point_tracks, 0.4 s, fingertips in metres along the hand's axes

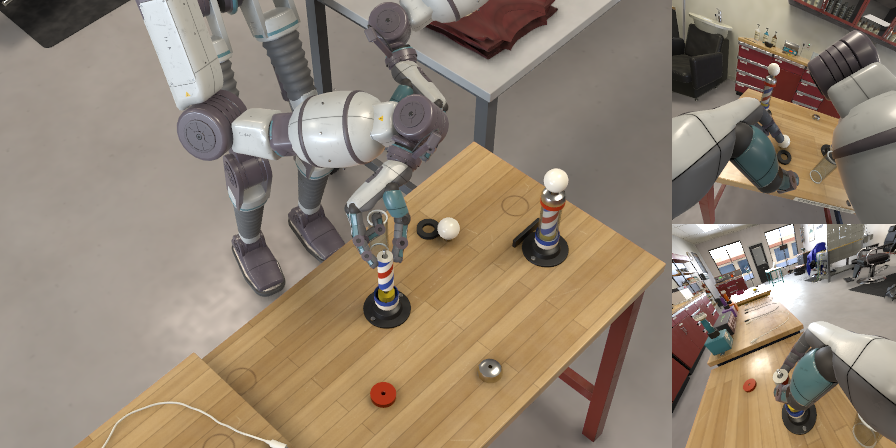R 85 56 1780, 20 98 6, -98 20 -7, 11, tips 21 36 153, 23 78 155, 9 56 78. L 142 -153 1967, -29 95 7, -90 -30 32, 39, tips 22 -17 154, 21 -98 155, 9 -54 93. Base. Camera 1565, -6 -64 -77
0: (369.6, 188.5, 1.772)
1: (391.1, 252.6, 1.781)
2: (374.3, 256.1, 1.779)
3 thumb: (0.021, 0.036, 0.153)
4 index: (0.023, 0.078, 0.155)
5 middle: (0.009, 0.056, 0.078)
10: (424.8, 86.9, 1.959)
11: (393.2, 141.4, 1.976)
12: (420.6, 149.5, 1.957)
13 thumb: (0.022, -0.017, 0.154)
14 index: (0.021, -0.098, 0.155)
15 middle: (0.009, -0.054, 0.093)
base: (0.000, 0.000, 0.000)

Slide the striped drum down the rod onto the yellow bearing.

0: (374.8, 195.1, 1.789)
1: (389.0, 260.3, 1.796)
2: (378.0, 261.8, 1.795)
3 thumb: (0.023, 0.052, 0.148)
4 index: (0.026, 0.062, 0.149)
10: (425.0, 86.9, 1.958)
11: (393.3, 141.4, 1.976)
12: (420.7, 149.5, 1.957)
15 middle: (0.009, -0.055, 0.092)
